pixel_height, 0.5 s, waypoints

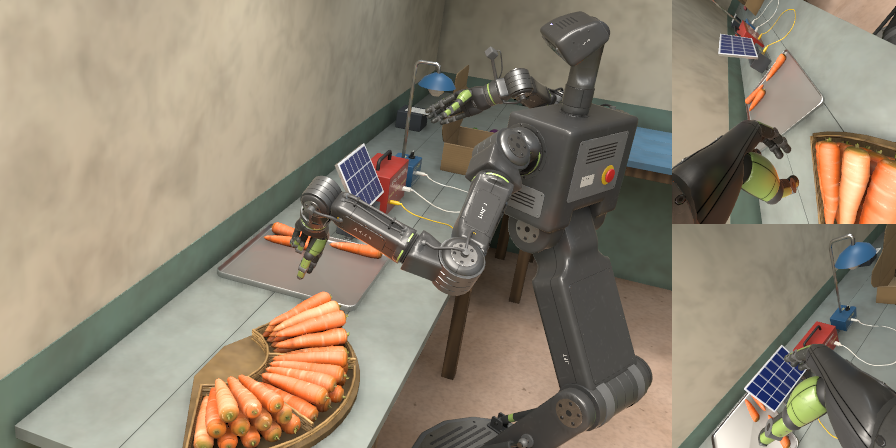R 323 526 1970, -82 49 -30, -21 24 95, 96, tips 15 -12 123, 21 106 124, 4 106 125, -13 107 122, -28 104 102. L 3 759 1449, -28 95 -9, -20 -15 -97, 33, tips 15 -23 124, 24 -71 125, 6 -71 125, -10 -41 65, -21 -40 59. Base. Camera 915, 4 41 91, 100 -9 0

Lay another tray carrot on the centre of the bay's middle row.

R436112388500500500500 L295231156522505491499t500500500i500500500m500500500r500501501l500501501 B500500500
